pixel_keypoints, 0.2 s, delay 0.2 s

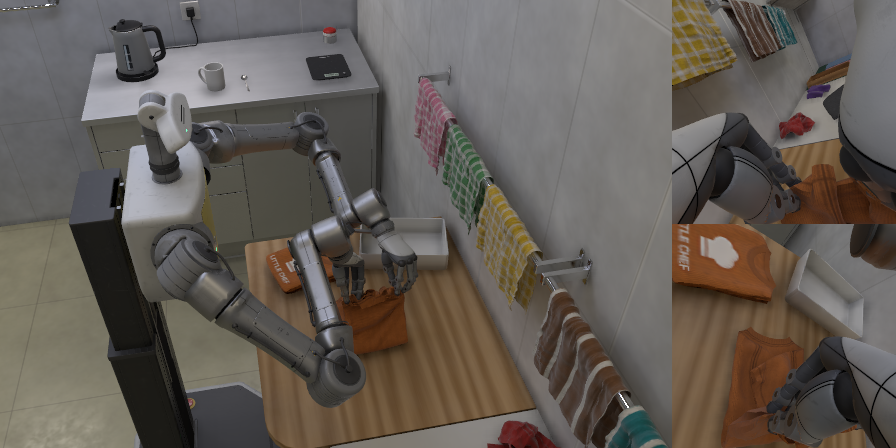R 32 190 1716, 9 96 27, 36 -28 89, 0, tips 17 42 135, 26 56 136, 6 55 135, -11 52 131. L 165 170 1731, 9 94 32, -62 -20 76, 0, tips 17 -40 134, 27 -55 136, 4 -56 136, -11 -51 131. Base. Camera 1400, -3 -77 -63

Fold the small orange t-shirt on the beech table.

R504533529507599524510596524t505537481i495479490m500491495r500501500 L555522527555584525560587525t505465483i493522489m502511495r500499500 B500500500
